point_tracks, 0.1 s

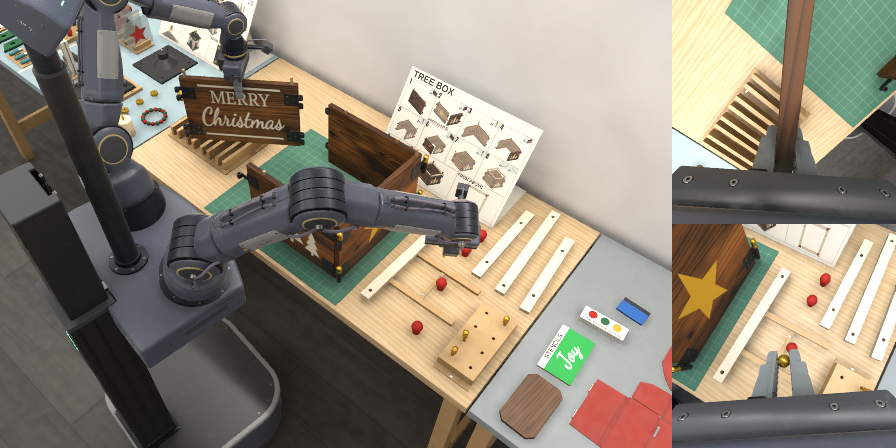R 254 43 1392, 6 21 98, 99 11 -8, 13. L -266 -367 1691, -1 65 76, -10 76 -64, 15. Base. Camera 1313, 1 -64 -77
0: (452.8, 231.1, 1.275)
1: (438.9, 240.9, 1.393)
2: (453.2, 242.5, 1.390)
10: (234.3, 53.8, 1.600)
11: (238.0, 94.8, 1.680)
12: (240.5, 87.0, 1.703)
base: (0.000, 0.000, 0.000)

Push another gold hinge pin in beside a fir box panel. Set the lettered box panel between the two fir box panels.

0: (439.1, 206.1, 1.283)
1: (424.6, 219.1, 1.399)
2: (433.2, 218.7, 1.400)
10: (236.0, 54.5, 1.595)
11: (239.3, 93.8, 1.680)
12: (242.4, 89.5, 1.693)
